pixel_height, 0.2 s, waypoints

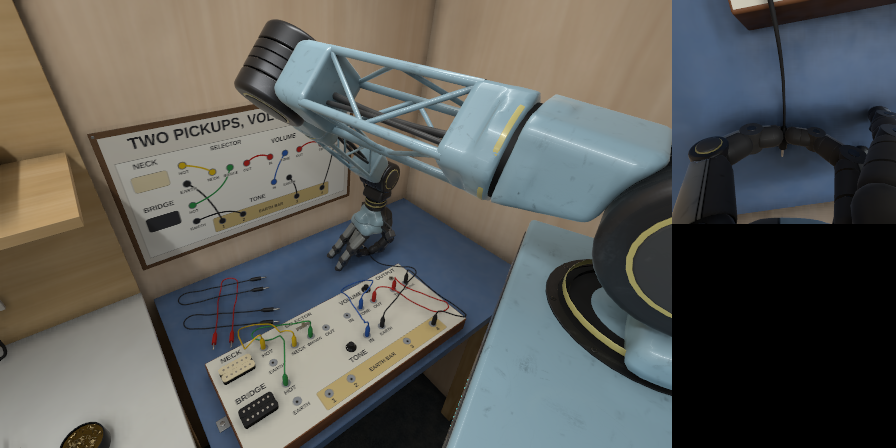R 112 720 840, -4 100 -1, -92 -4 -39, 2, tips 0 -14 156, 30 112 166, 0 11 158, -30 113 167. Base. Camera 724, 1 59 81, 100 -2 0

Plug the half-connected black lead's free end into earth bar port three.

R367253003501500497498t500515491i500492505m500475482r500496503
